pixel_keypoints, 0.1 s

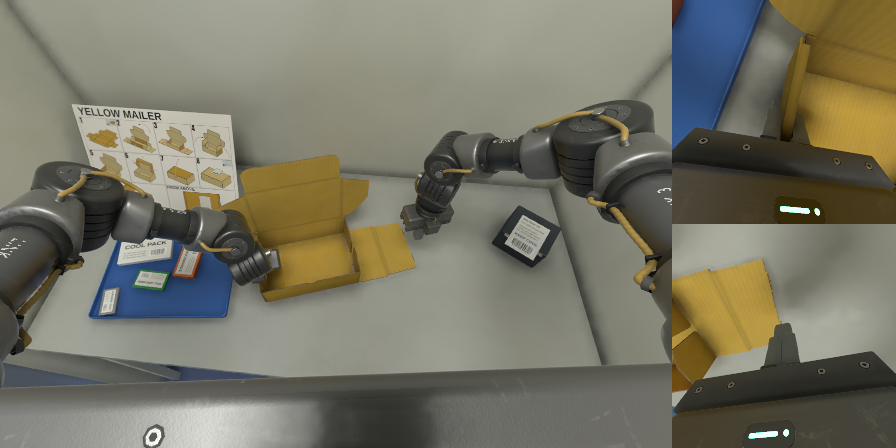R 215 27 865, 1 52 86, 98 -19 11, 0. L -197 104 871, -10 12 99, 98 -18 13, 9. Base. Camera 826, 0 -53 -85

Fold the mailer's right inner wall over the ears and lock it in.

R592483532577521528586518529 L420559507430558505422560506 B500500500
